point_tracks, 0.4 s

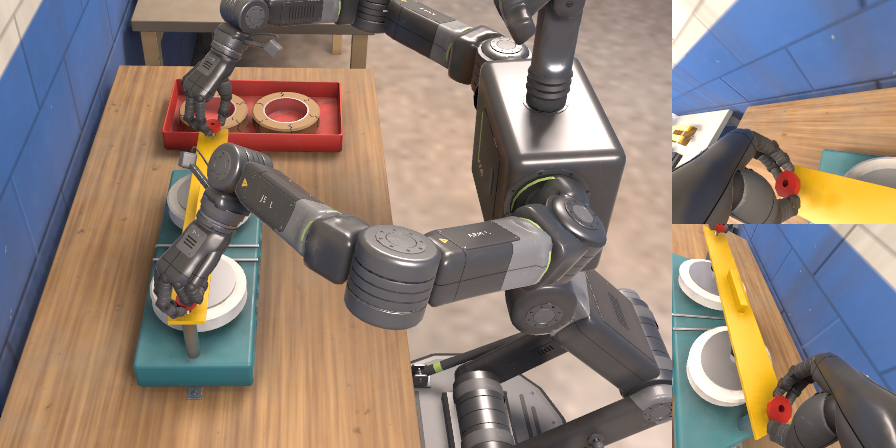R -239 -192 1467, -4 74 67, -71 46 -54, 22, tips 15 27 124, 24 64 126, 6 63 124, -10 43 56, -22 42 50. L -222 112 1137, -3 74 68, 71 -46 54, 22, tips 15 -28 124, 24 -66 126, 6 -65 125, -10 -43 56, -22 -42 50. Base. Camera 1851, 4 -73 -68
0: (206.2, 69.0, 1.386)
1: (219.6, 119.2, 1.479)
2: (202.2, 127.7, 1.456)
3: (0.015, 0.027, 0.124)
4: (0.024, 0.064, 0.126)
5: (0.006, 0.063, 0.124)
6: (-0.010, 0.043, 0.056)
7: (-0.022, 0.042, 0.050)
10: (177.2, 240.0, 1.056)
11: (197.4, 290.8, 1.148)
12: (174.4, 305.3, 1.126)
13: (0.015, -0.028, 0.124)
14: (0.024, -0.066, 0.126)
15: (0.006, -0.065, 0.125)
16: (-0.010, -0.043, 0.056)
17: (-0.022, -0.042, 0.050)
base: (0.000, 0.000, 0.000)

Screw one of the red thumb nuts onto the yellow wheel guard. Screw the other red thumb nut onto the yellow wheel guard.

0: (206.1, 70.5, 1.388)
1: (216.5, 122.0, 1.476)
2: (205.2, 127.6, 1.461)
3: (0.019, 0.053, 0.115)
4: (0.021, 0.048, 0.121)
5: (0.006, 0.054, 0.120)
6: (-0.010, 0.042, 0.056)
7: (-0.021, 0.042, 0.051)
10: (177.1, 242.1, 1.058)
11: (193.4, 295.1, 1.146)
12: (178.7, 304.5, 1.132)
13: (0.018, -0.054, 0.115)
14: (0.022, -0.051, 0.121)
15: (0.006, -0.053, 0.120)
17: (-0.021, -0.042, 0.050)
